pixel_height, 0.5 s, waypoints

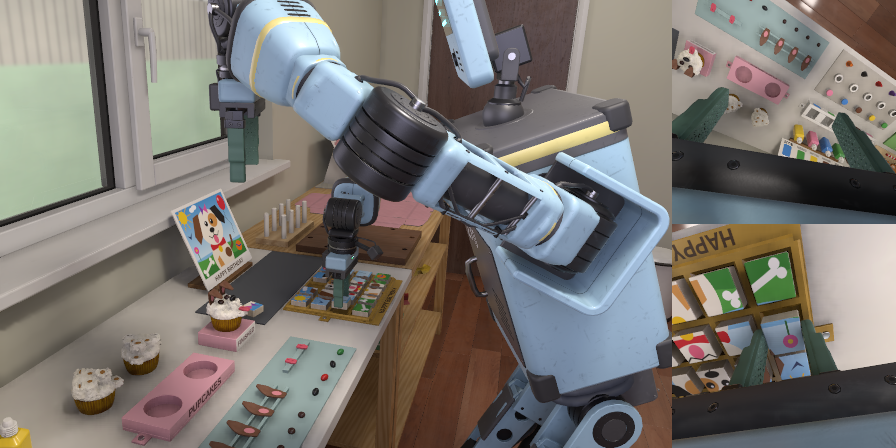R 25 571 1239, 0 100 0, -30 0 -95, 36. L -128 168 816, 0 100 0, -1 0 -100, 110. Base. Camera 605, 1 30 95, 100 -2 0

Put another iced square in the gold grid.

R340302021500500500515 L244163437
